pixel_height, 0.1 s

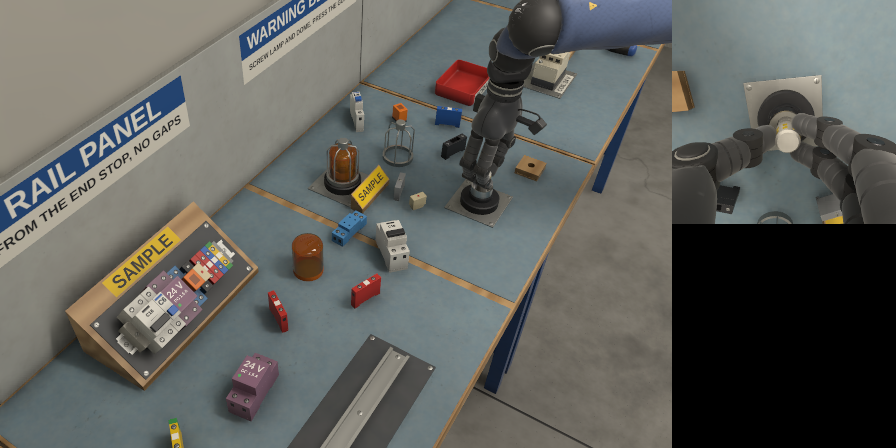R 293 825 979, -1 100 -1, -67 -1 -75, 12, tips 0 -18 176, 15 17 177, -15 17 178. Base. Camera 903, 0 70 71, 100 0 0

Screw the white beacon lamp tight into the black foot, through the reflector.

R486171078500521500488t500508496i500494498m500493497 B500500500
